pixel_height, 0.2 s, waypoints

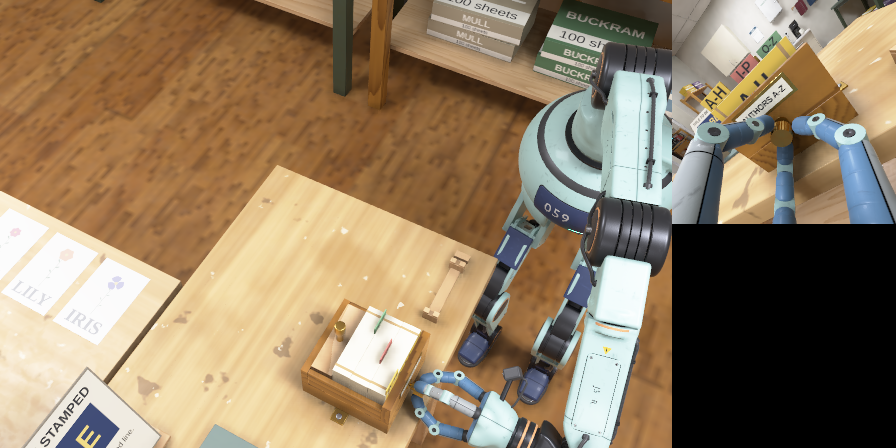R 136 1093 462, -88 0 48, 15 95 27, 21, tips 0 -20 145, 15 9 145, -15 10 145. Base. Camera 1143, 0 81 58, 100 0 0

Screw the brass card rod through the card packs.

R422389050551499472499t500500500i499499500m502499499 B500500500
